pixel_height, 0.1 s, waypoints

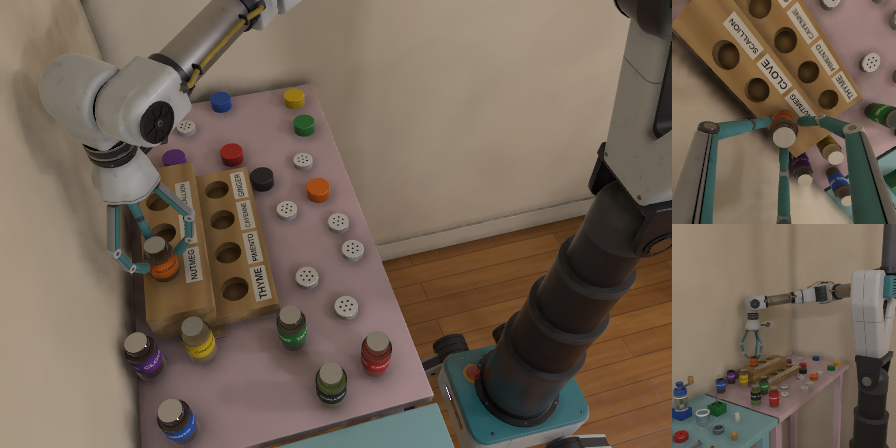R -274 674 481, 1 100 -2, 58 -2 -81, 47, tips 0 -29 199, 26 15 199, -27 16 199. Base. Camera 796, 0 79 62, 100 0 0

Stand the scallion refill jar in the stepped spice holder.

R157236168500500499509t500495501i505503500m496502500
